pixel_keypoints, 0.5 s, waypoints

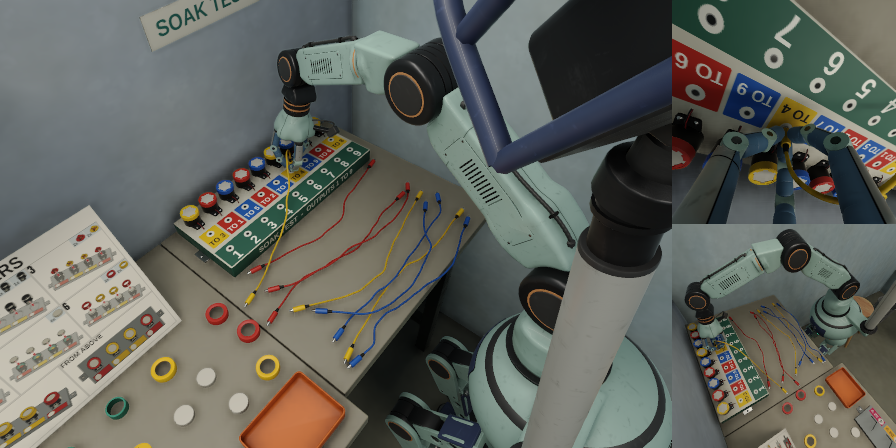R -110 -149 1083, -14 70 70, -62 49 -61, 4, tips 0 -8 145, 8 8 143, -9 7 144. Base. Camera 781, -3 -65 -76

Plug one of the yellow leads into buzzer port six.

R460346500462403505450413495t500525482i474483477m528484477 B500500500
